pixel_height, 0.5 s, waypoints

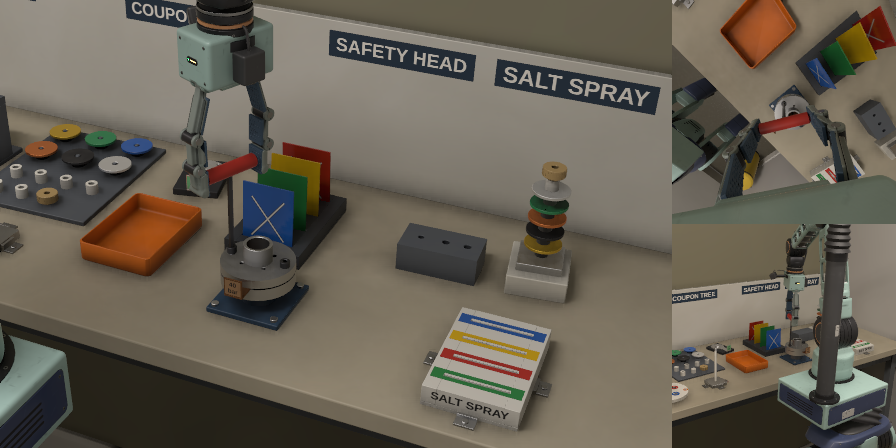R -110 589 1099, 0 100 1, 72 -1 70, 78. Base. Camera 775, 2 52 86, 100 -3 0

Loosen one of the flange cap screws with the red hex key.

R229167186499366498490 B500500500
